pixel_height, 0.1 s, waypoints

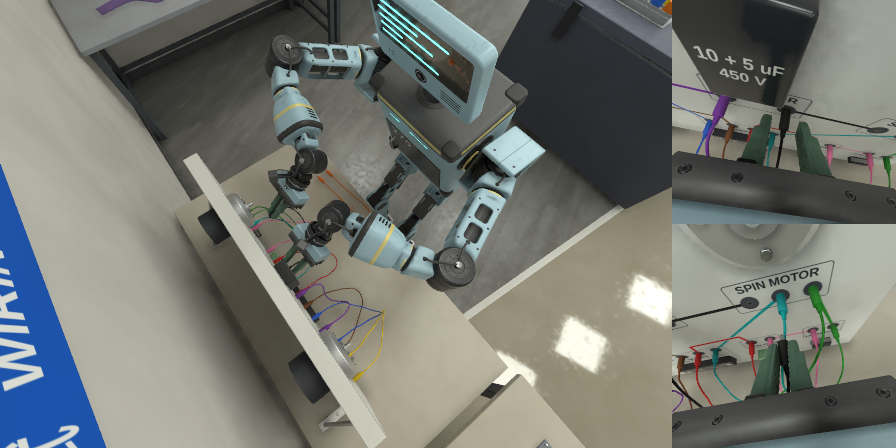R -199 857 383, -60 67 -44, -60 -1 80, 12. L -136 842 213, -60 66 -44, -60 -1 80, 30. Base. Camera 1133, -1 93 37, 100 1 0

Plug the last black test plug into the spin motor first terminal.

R273211277500500499488 L318261311507497490500 B500500500
